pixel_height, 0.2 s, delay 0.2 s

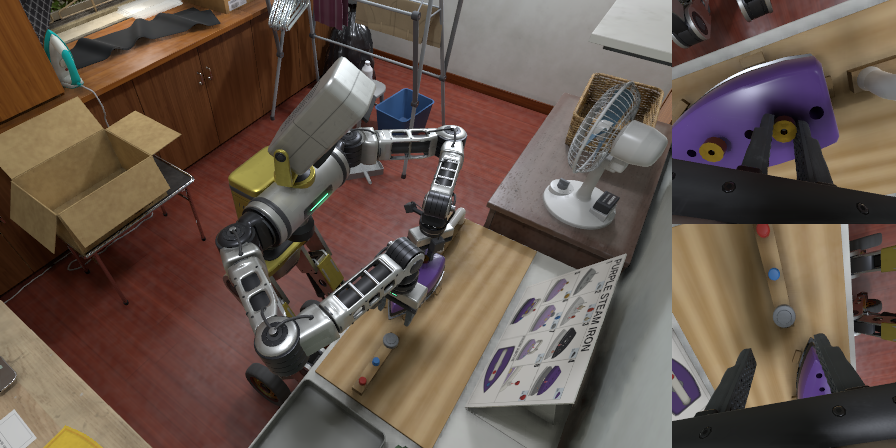R 133 895 545, 0 100 0, -81 0 59, 60. L 244 972 766, 0 100 0, 92 0 38, 22. Base. Camera 1065, 0 74 68, 100 0 0

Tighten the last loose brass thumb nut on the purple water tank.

R394311170 L424257094500611500493 B500500500
